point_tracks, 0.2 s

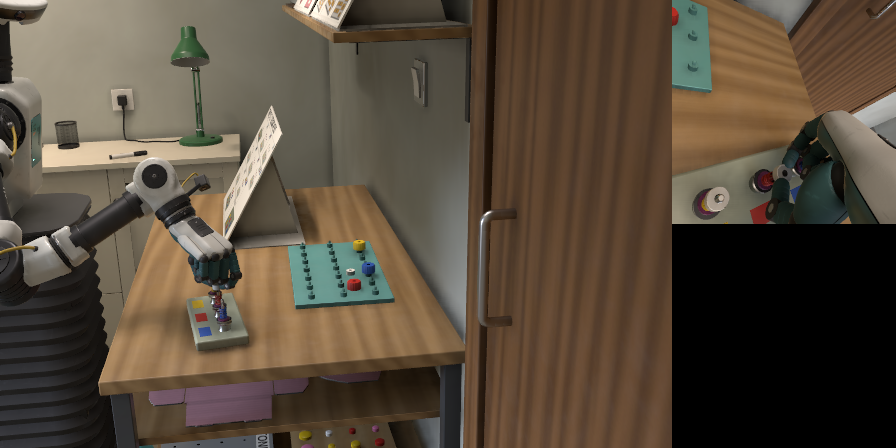R -213 119 1374, 3 95 31, 86 13 -49, 5, tips 18 33 106, 18 60 108, 6 44 64, -10 42 58, -22 41 52. Base. Camera 594, -3 -95 -30
0: (210.2, 225.7, 1.337)
1: (210.3, 288.4, 1.380)
2: (221.2, 290.8, 1.368)
3: (0.018, 0.033, 0.106)
4: (0.018, 0.060, 0.108)
5: (0.006, 0.044, 0.064)
6: (-0.010, 0.042, 0.058)
7: (-0.022, 0.041, 0.052)
base: (0.000, 0.000, 0.000)

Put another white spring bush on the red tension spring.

0: (210.6, 228.7, 1.339)
1: (211.6, 291.4, 1.380)
2: (220.7, 293.4, 1.370)
3: (0.018, 0.034, 0.105)
4: (0.019, 0.055, 0.105)
5: (0.006, 0.044, 0.065)
7: (-0.021, 0.041, 0.052)
